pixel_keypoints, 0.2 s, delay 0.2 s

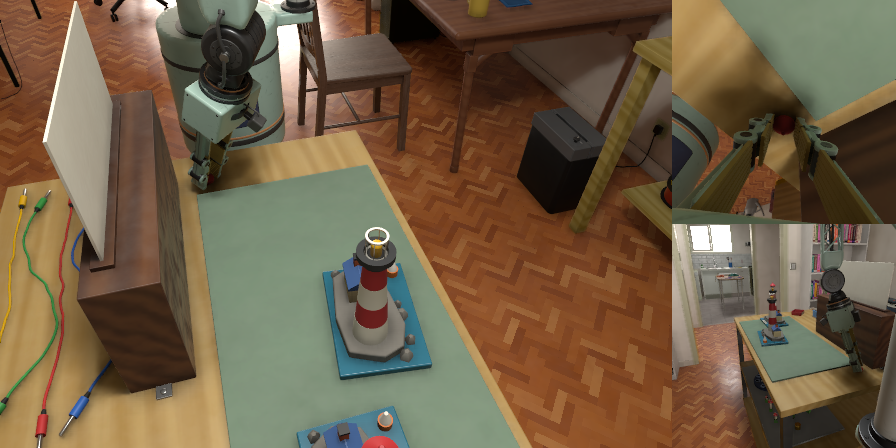R -270 -109 1071, -32 54 78, -49 61 -63, 34. Camera 696, 0 -72 -69

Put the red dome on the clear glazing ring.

R380346467379399469365417471
